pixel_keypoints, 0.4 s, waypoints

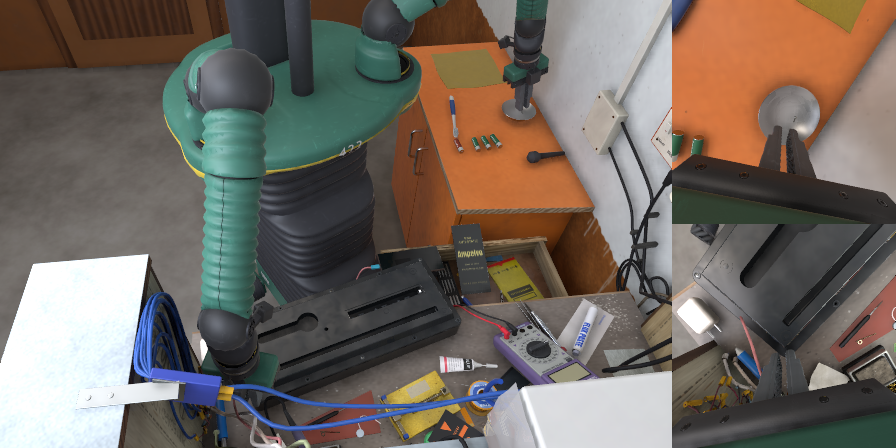R -148 302 892, 0 64 77, 98 16 -14, 9. L 538 -346 1470, 21 60 77, 90 -42 9, 10. Base. Camera 942, 0 -63 -77

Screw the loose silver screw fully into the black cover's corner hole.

R410716495410764488429752504 L687269500689316500678324500 B500500500
